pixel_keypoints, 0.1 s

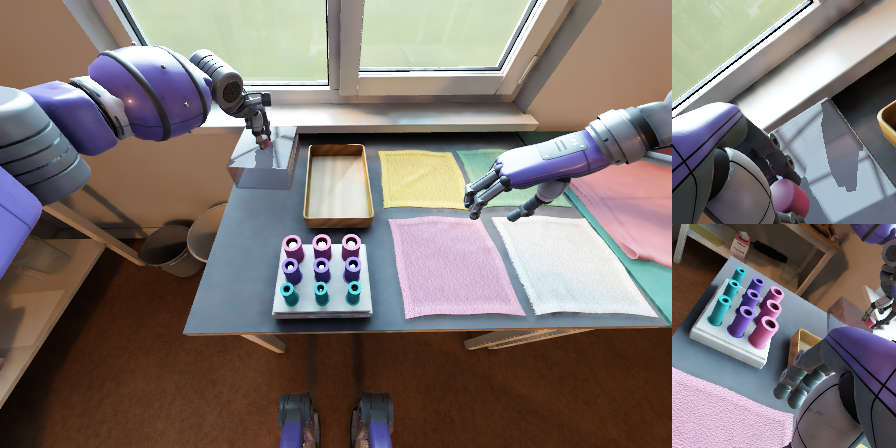R 265 -20 373, 0 57 82, -98 -16 12, 46, tips 15 17 125, 23 77 126, 6 77 125, -10 40 66. L -203 -235 626, 0 58 82, 1 82 -58, 21, tips 14 -27 124, 24 -62 126, 6 -64 125, -10 -42 57. Base. Head 0 55. Camera 493, 0 -57 -82

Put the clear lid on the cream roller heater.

R713392500676486501638476499t500500500m500499500r500500500 L410284439423362455425353443t505470489i497516495m499512494r499499499 B500500500 E499500
